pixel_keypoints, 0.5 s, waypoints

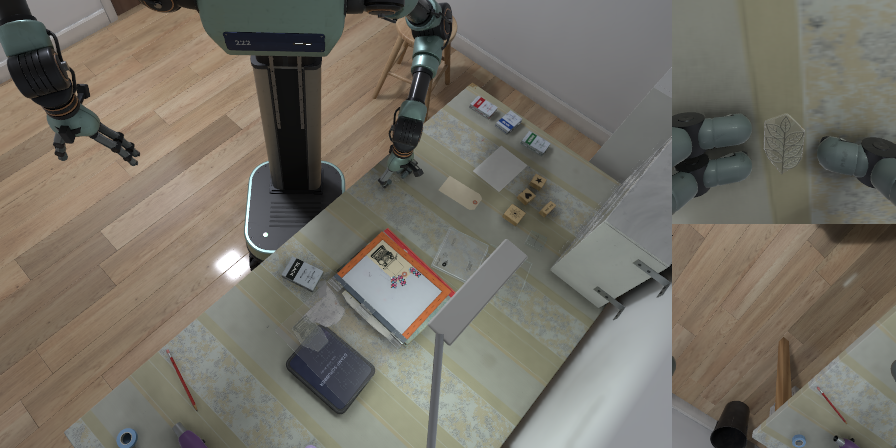R -502 -145 1002, -3 46 89, 100 1 3, 126, tips 0 -75 146, 12 74 147, -12 74 147. L 183 -139 1478, -4 46 89, -77 55 -32, 34, tips 0 26 129, 12 -25 130, -12 -25 130. Camera 1242, 3 -46 -89

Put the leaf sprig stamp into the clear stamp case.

R236341500 L563398502550440500565424502t500500500i500501500m500501500
